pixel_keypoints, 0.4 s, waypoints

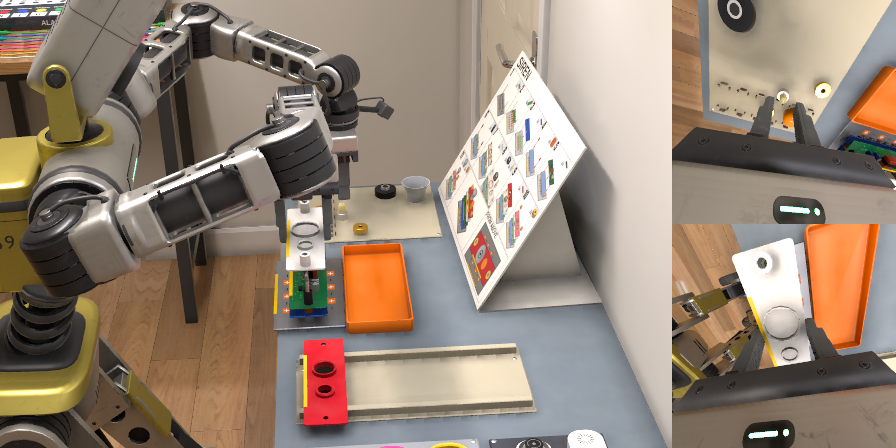R -48 13 1698, 5 88 47, 100 -5 0, 57. L 11 -63 1933, 5 88 47, 13 46 -88, 28. Base. Camera 912, -5 -88 -47

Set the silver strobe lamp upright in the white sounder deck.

R465423505447529505491525505 L502351500507454500504437500 B500500500
